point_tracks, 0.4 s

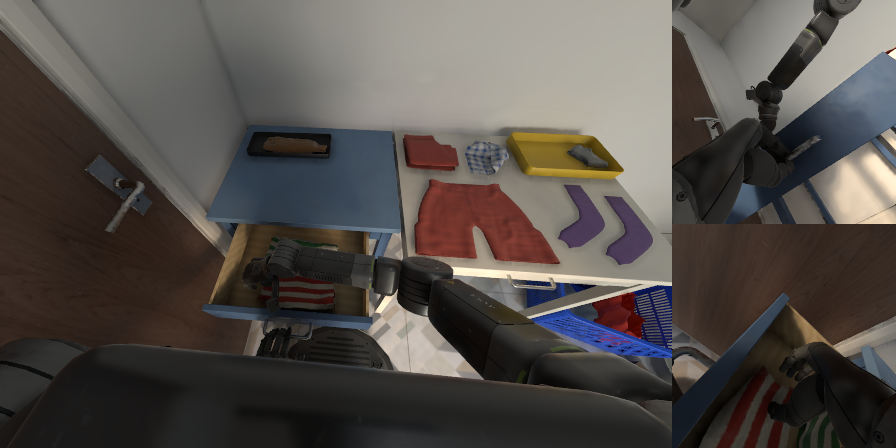R -220 188 689, 1 50 87, -100 -4 3, 47, tips 15 16 124, 21 78 125, 4 77 125, -13 78 122, -28 79 110. L -136 302 620, 6 -50 86, -6 86 50, 0, tips 16 -41 124, 20 -50 125, 5 -46 123, -13 -49 122, -25 -53 109. Base. Head 5 55. Camera 1375, 0 -55 -84
0: (250.5, 272.1, 0.585)
1: (274.2, 284.8, 0.688)
2: (252.8, 283.7, 0.690)
3: (0.015, 0.016, 0.124)
4: (0.021, 0.078, 0.125)
5: (0.004, 0.077, 0.125)
6: (-0.013, 0.078, 0.122)
7: (-0.028, 0.079, 0.110)
10: (272.9, 380.1, 0.517)
11: (286.2, 334.4, 0.626)
12: (285.8, 329.9, 0.615)
13: (0.016, -0.041, 0.124)
14: (0.020, -0.050, 0.125)
15: (0.005, -0.046, 0.123)
16: (-0.013, -0.049, 0.122)
17: (-0.025, -0.053, 0.109)
base: (0.000, 0.000, 0.000)
head: (0.087, 0.958)

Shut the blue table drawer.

0: (249.3, 270.1, 0.573)
1: (273.7, 283.2, 0.676)
2: (251.7, 282.2, 0.678)
3: (0.015, 0.015, 0.125)
5: (0.004, 0.078, 0.125)
6: (-0.012, 0.078, 0.122)
7: (-0.028, 0.080, 0.110)
10: (272.5, 381.4, 0.515)
11: (286.2, 335.4, 0.624)
12: (285.7, 330.9, 0.614)
13: (0.019, -0.073, 0.108)
14: (0.019, -0.031, 0.116)
15: (0.005, -0.040, 0.119)
16: (-0.013, -0.047, 0.122)
17: (-0.025, -0.051, 0.107)
